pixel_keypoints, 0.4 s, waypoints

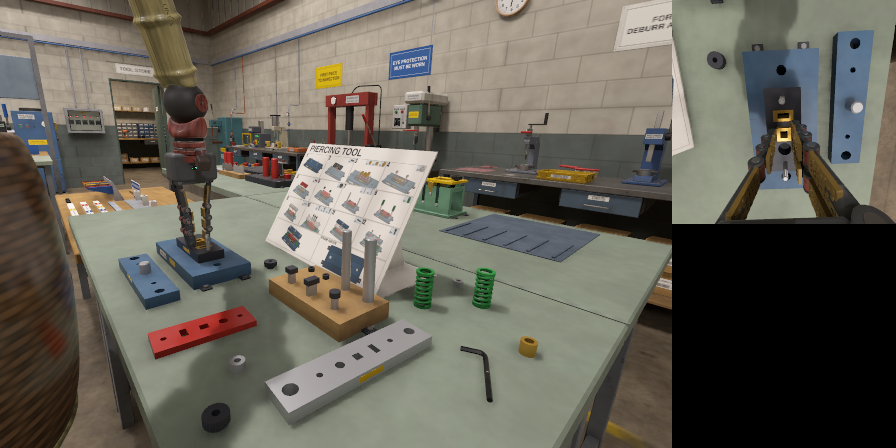R -310 22 758, -2 96 27, -76 16 -63, 21. Base. Camera 1178, 2 -96 -26

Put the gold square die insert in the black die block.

R357434500373510503351517495 B500500500
